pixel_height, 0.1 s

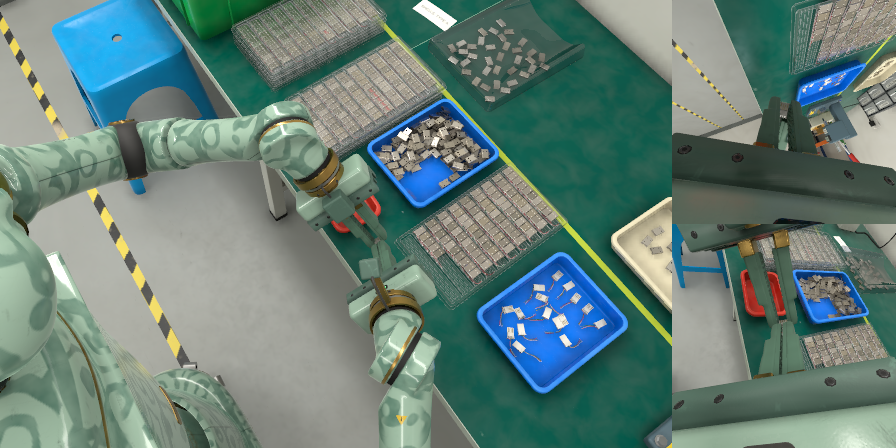R 75 784 316, -6 51 86, 79 -50 36, 0. L 65 787 343, 59 71 -37, 80 -49 34, 10. Camera 915, 1 91 42, 100 -1 0

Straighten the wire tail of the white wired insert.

R381251131500500500499 L373234127500500500514
